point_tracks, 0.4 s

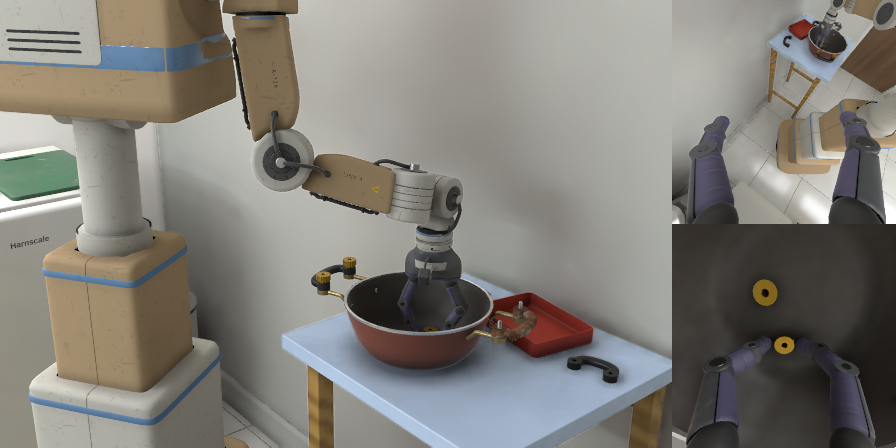R 160 175 1413, 1 94 33, -95 -10 31, 29, tips 0 -23 146, 0 23 147. L -356 -289 1727, 68 73 -10, -28 14 -95, 126, tips 0 75 146, 0 -74 147. Base. Camera 1459, -1 -94 -33
0: (432.4, 260.8, 1.373)
1: (444.5, 329.1, 1.406)
2: (415.9, 325.0, 1.421)
3: (0.000, -0.023, 0.146)
4: (0.000, 0.023, 0.147)
10: (123.7, 41.0, 1.739)
11: (144.2, 81.5, 1.658)
12: (178.1, 83.2, 1.797)
13: (0.000, 0.075, 0.146)
14: (0.000, -0.074, 0.147)
base: (0.000, 0.000, 0.000)

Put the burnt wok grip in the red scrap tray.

0: (432.9, 258.9, 1.372)
1: (446.6, 327.5, 1.403)
2: (414.8, 323.0, 1.420)
3: (0.000, -0.026, 0.146)
4: (0.000, 0.025, 0.147)
10: (123.6, 41.0, 1.739)
11: (144.1, 81.5, 1.658)
12: (178.1, 83.1, 1.797)
